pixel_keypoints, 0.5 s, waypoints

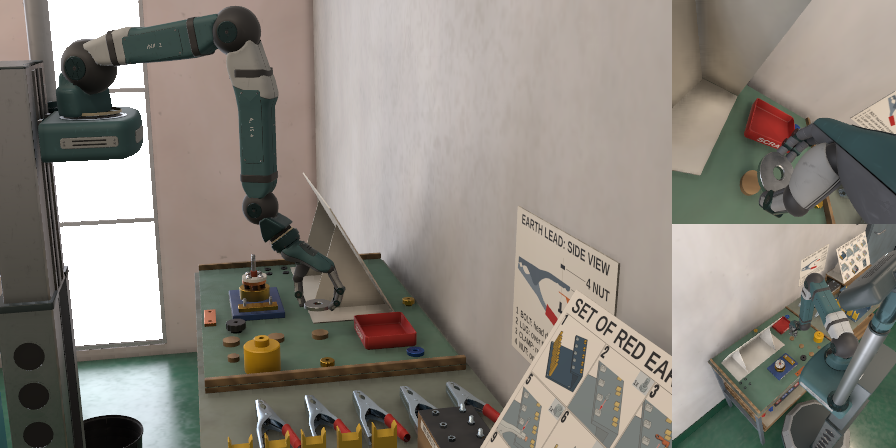R -39 165 1719, 2 97 25, 97 4 -26, 51, tips 15 14 124, 24 80 125, 6 80 125. Base. Camera 685, -1 -97 -25

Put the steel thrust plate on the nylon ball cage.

R451471517441551514466552519t501518497i499490499m500491498 B500500500
